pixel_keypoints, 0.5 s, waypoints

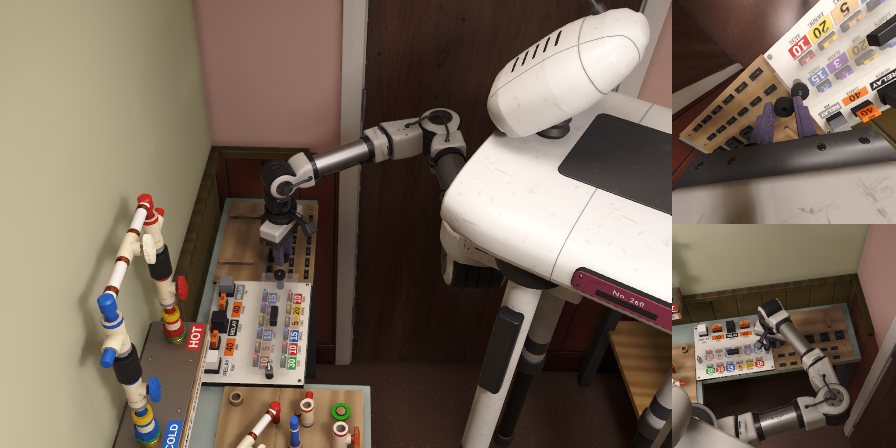R -121 73 1531, -1 75 66, -46 59 -67, 26. Base. Camera 1156, 1 -75 -66

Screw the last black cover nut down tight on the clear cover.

R438543428440599427440608436 B500500500
